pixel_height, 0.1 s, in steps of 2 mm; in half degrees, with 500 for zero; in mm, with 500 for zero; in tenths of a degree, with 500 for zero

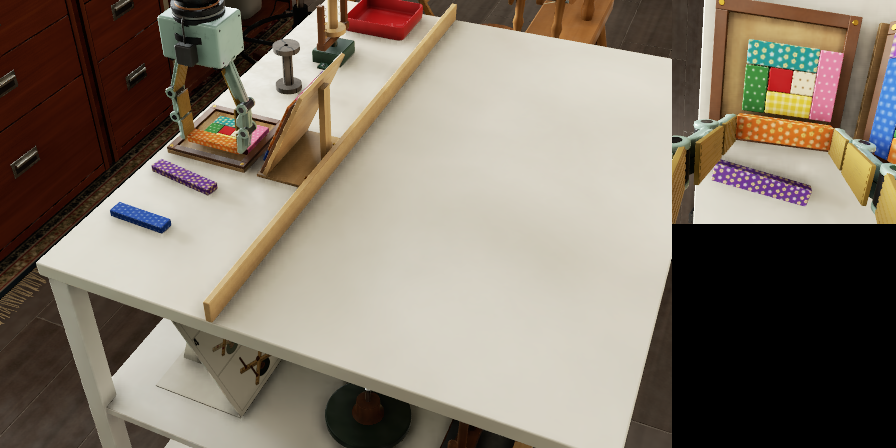R -245 860 1335, 0 100 -1, 90 0 -43, 110. Base. Camera 1716, -1 63 78, 100 2 0

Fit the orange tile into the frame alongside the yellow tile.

R214136424500499500494 B500500500
